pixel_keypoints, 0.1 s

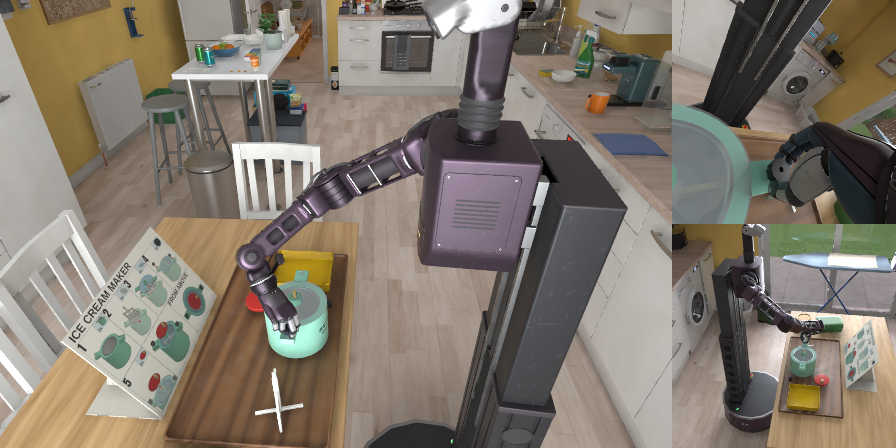R -120 255 1058, 2 83 56, 71 38 -60, 20, tips 10 22 104, 20 56 106, 5 54 106, -9 36 47, -18 35 43. Base. Camera 956, -2 -83 -56

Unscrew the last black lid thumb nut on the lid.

R446598504446644508456662499t500496500i500504500m500504500r500500500l500500500 B500500500
